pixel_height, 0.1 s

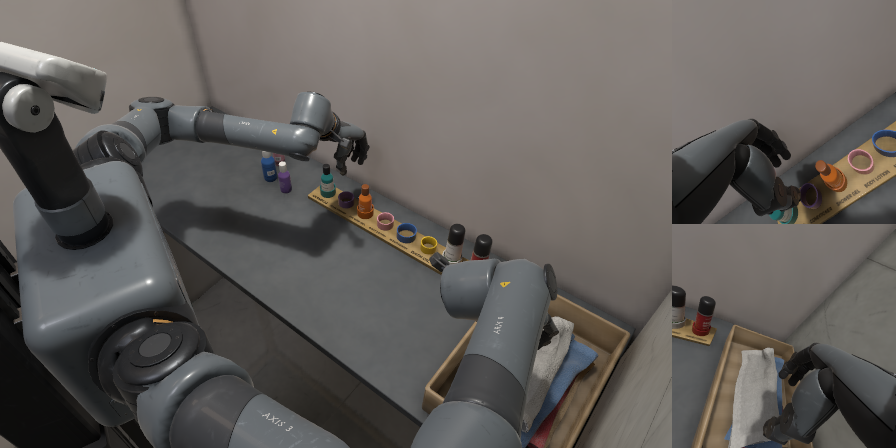R 246 727 435, 0 100 -2, 93 1 36, 58, tips 17 9 124, 27 84 125, 6 84 125, -16 84 121. L 3 773 940, -1 100 0, -64 -1 -77, 38, tips 17 -20 124, 26 -74 125, 6 -74 124, -15 -74 121. Base. Camera 933, -3 72 69, 100 4 0

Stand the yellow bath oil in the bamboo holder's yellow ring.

R505334207500500500501t500501500i500500500m500500500r500500500 L340158162500490500501t500500500i500501500m500500500r500500500 B500500500
